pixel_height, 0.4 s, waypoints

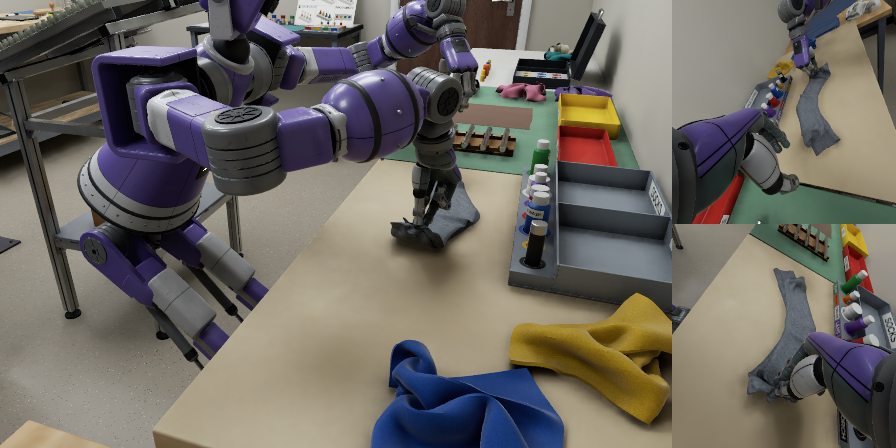R 143 404 826, -21 94 -27, 56 34 76, 0, tips 14 39 126, 22 49 125, 8 51 125, -10 43 55. L 258 302 1211, 0 100 1, -27 0 96, 42, tips 15 -18 124, 24 -75 125, 6 -76 125, -10 -40 66. Base. Camera 455, 0 45 89, 100 0 0

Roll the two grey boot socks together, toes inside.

R423213057488500509501t504533485i497485494m496486493r500499501 L451102152500500500501t500501500m500500500r500500500
